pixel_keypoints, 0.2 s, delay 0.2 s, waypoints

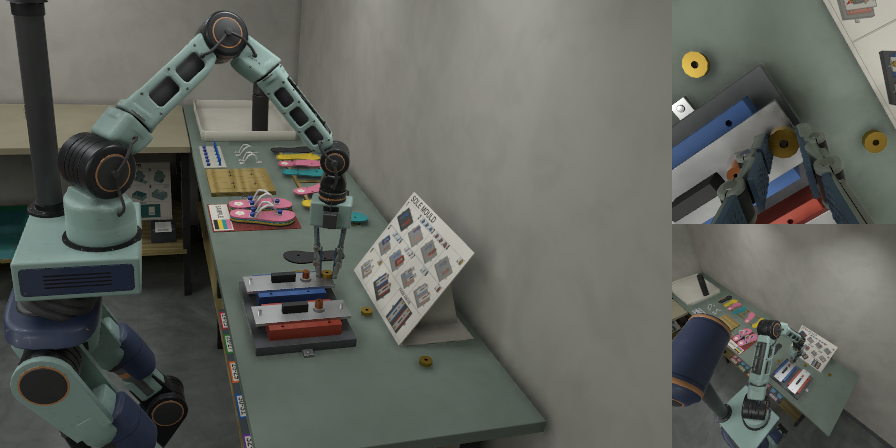R -21 107 1546, -7 91 41, 100 9 -3, 26. Base. Camera 1559, 8 -91 -41

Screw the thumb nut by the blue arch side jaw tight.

R494497500482563500499566500 B500500500
